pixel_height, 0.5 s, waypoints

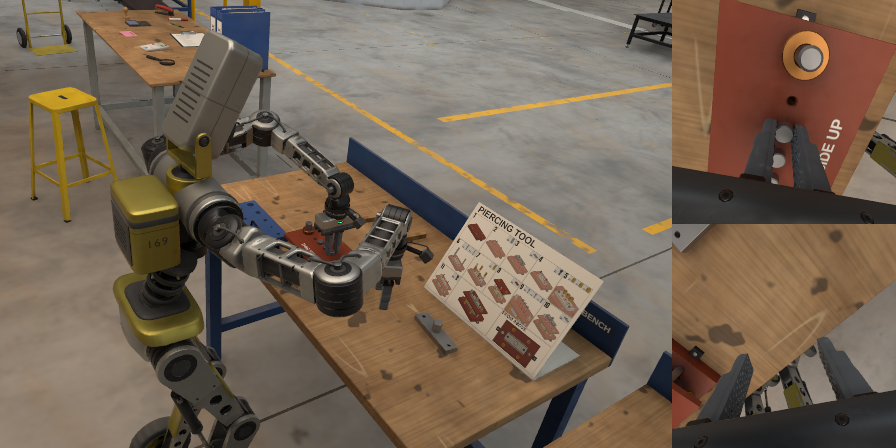R 198 842 1095, 0 100 0, 5 0 -100, 64. L 84 919 1385, 0 100 0, -84 0 -55, 17. Base. Camera 1032, 5 51 86, 99 -10 0

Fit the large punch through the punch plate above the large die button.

R381294189 L331250109500500500512 B500500500
